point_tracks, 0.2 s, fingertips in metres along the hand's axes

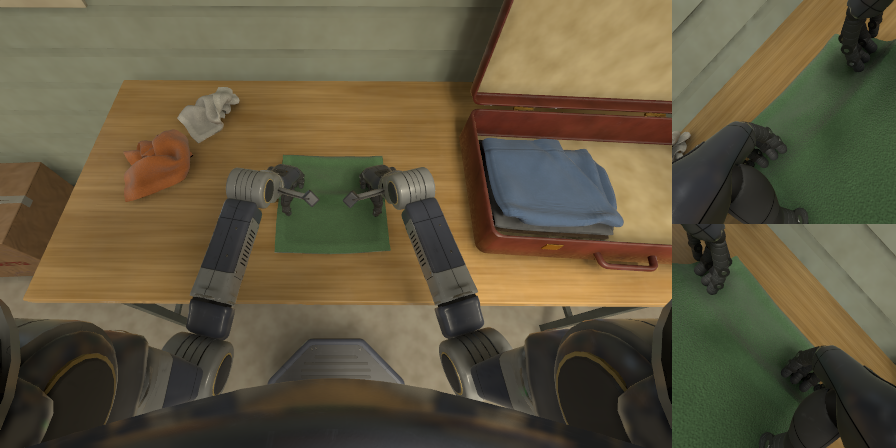R 88 -63 791, 0 46 89, -26 -86 44, 69, tips 15 7 124, 21 91 125, 4 91 125, -12 86 122, -28 89 109. L -108 -65 791, 0 45 89, -25 86 -44, 68, tips 15 -8 124, 21 -91 125, 4 -91 125, -13 -87 122, -28 -89 109. Base. Head 0 63. Camera 1496, 0 -45 -89
0: (375.5, 169.1, 0.684)
1: (375.5, 212.9, 0.771)
2: (364.6, 183.8, 0.810)
3 thumb: (0.015, 0.007, 0.124)
4 index: (0.021, 0.091, 0.125)
5 middle: (0.004, 0.091, 0.125)
6 ring: (-0.012, 0.086, 0.122)
7 little: (-0.028, 0.089, 0.109)
10: (285.5, 168.5, 0.684)
11: (286.8, 212.2, 0.772)
12: (297.7, 183.3, 0.810)
13 thumb: (0.015, -0.008, 0.124)
14 index: (0.021, -0.091, 0.125)
15 middle: (0.004, -0.091, 0.125)
16 ring: (-0.013, -0.087, 0.122)
17 little: (-0.028, -0.089, 0.109)
base: (0.000, 0.000, 0.000)
head: (0.000, 1.099)

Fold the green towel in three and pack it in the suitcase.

0: (376.3, 171.2, 0.685)
1: (375.4, 213.4, 0.775)
2: (364.8, 184.1, 0.811)
4 index: (0.021, 0.089, 0.125)
5 middle: (0.004, 0.090, 0.125)
6 ring: (-0.012, 0.087, 0.122)
7 little: (-0.028, 0.088, 0.109)
10: (284.8, 170.6, 0.685)
11: (287.0, 212.7, 0.776)
12: (297.5, 183.6, 0.812)
14 index: (0.021, -0.089, 0.125)
15 middle: (0.004, -0.090, 0.125)
17 little: (-0.028, -0.089, 0.110)
